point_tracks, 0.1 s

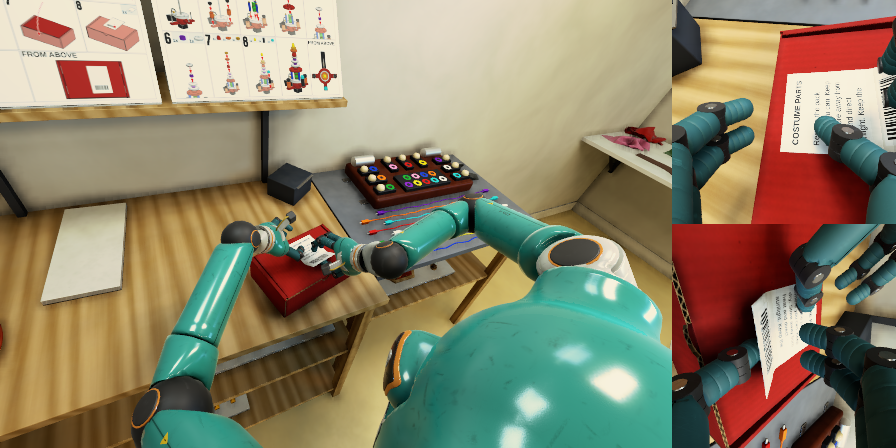R -36 77 803, -59 3 81, -31 -93 -19, 26, tips 0 -24 147, 12 19 147, -12 20 147. L -114 42 835, 30 5 95, 64 73 -24, 44, tips 0 31 146, 12 -30 146, -12 -30 146. Base. Camera 701, 15 -73 -66
0: (350.8, 256.0, 0.707)
1: (323.7, 261.6, 0.808)
2: (318.0, 245.0, 0.799)
3: (0.000, -0.024, 0.147)
4: (0.012, 0.019, 0.147)
5: (-0.012, 0.020, 0.147)
10: (269.1, 238.6, 0.721)
11: (299.2, 248.0, 0.828)
12: (284.3, 229.8, 0.843)
13: (0.000, 0.031, 0.146)
14: (0.012, -0.030, 0.146)
15: (-0.012, -0.030, 0.146)
base: (0.000, 0.000, 0.000)

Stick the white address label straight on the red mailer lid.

0: (350.6, 255.1, 0.708)
1: (323.3, 260.5, 0.808)
2: (317.8, 244.7, 0.800)
3: (0.000, -0.021, 0.146)
4: (0.012, 0.020, 0.147)
10: (269.1, 238.7, 0.721)
11: (299.9, 249.1, 0.827)
12: (283.6, 229.0, 0.844)
13: (0.000, 0.038, 0.147)
